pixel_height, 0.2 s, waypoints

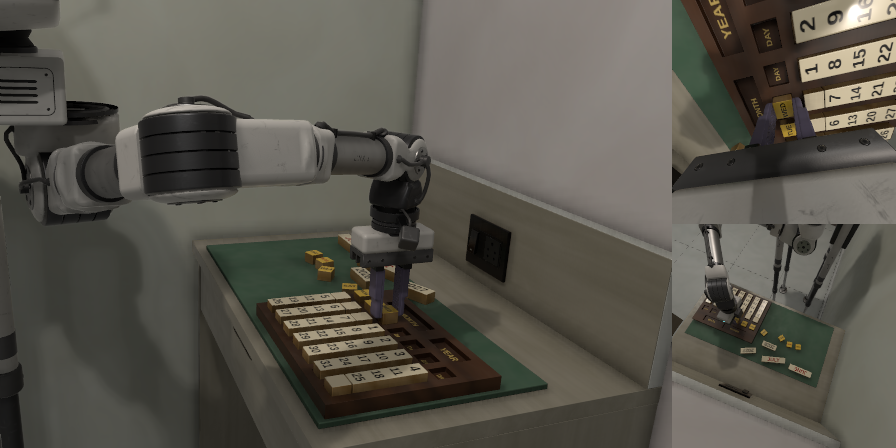R 96 387 913, 0 100 0, -93 0 -37, 24. Camera 437, 1 28 96, 100 -5 0

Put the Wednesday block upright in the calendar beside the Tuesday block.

R386310043500500500491
